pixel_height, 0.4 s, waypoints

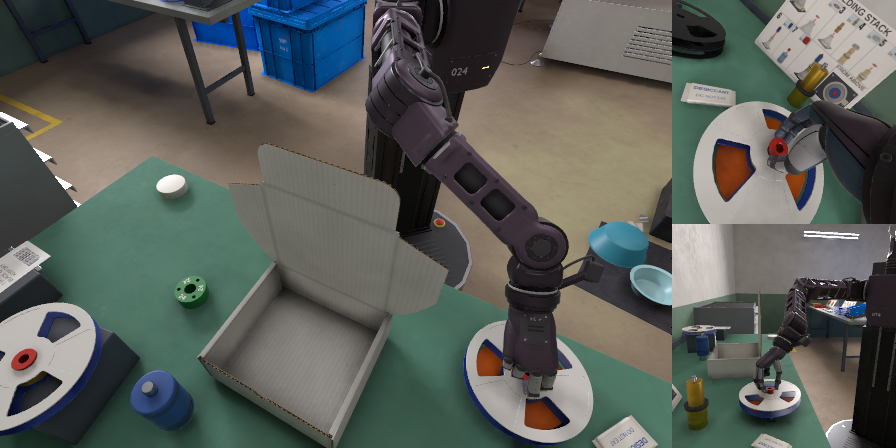R 278 549 198, 17 98 -5, -20 -1 -98, 24, tips 13 19 105, 20 56 106, 5 57 106, -8 35 51, -18 34 46. Base. Camera 617, -1 74 67, 100 1 0

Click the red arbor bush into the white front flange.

R530371065503500513485t500506499i500497499m500497499r500500500l500500500 B500500500
